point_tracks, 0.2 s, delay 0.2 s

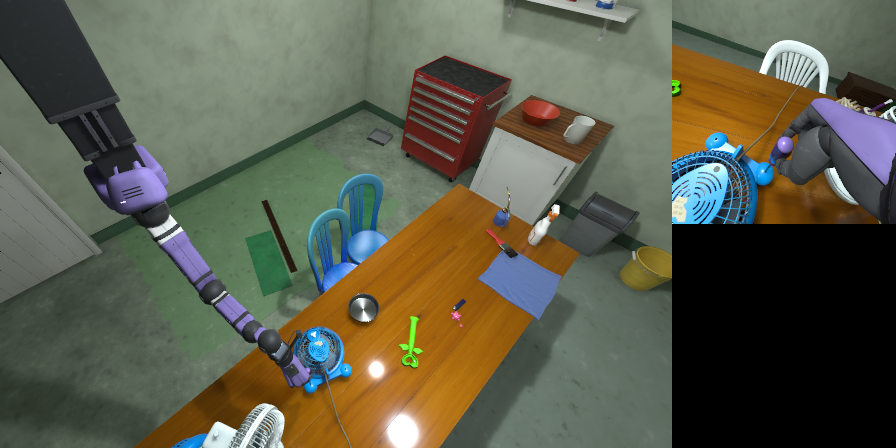R -102 552 1179, 24 44 86, 50 71 -50, 2, tips 5 29 121, 18 60 122, 7 32 70, -8 28 64, -17 31 56. Base. Camera 2238, 0 -65 -76
0: (296.1, 371.1, 1.076)
1: (306.0, 369.5, 1.185)
2: (308.7, 375.2, 1.174)
3: (0.005, 0.029, 0.121)
4: (0.018, 0.060, 0.122)
5: (0.007, 0.032, 0.070)
6: (-0.008, 0.028, 0.064)
7: (-0.017, 0.031, 0.056)
base: (0.000, 0.000, 0.000)

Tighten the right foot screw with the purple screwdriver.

0: (296.1, 371.1, 1.076)
1: (306.1, 369.8, 1.184)
2: (308.6, 374.9, 1.174)
3: (0.011, 0.040, 0.118)
4: (0.017, 0.055, 0.121)
6: (-0.008, 0.029, 0.063)
7: (-0.016, 0.031, 0.057)
